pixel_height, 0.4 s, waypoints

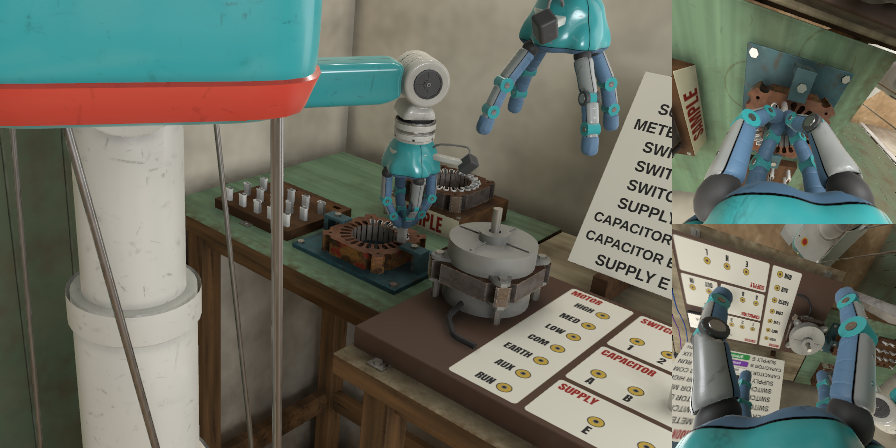R 231 212 781, 0 100 0, -28 0 96, 126, tips 0 -73 123, 72 0 123, 0 72 123, -72 0 123. L 130 458 1091, -1 100 0, 29 1 -96, 0, tips 0 5 124, 10 0 122, 0 -5 124, -8 0 124. Base. Camera 534, 2 40 92, 100 -6 0

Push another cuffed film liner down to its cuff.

R548121322500500500500 L402226062500500500501t500495497i494500498m500507496r509500495 B500500500
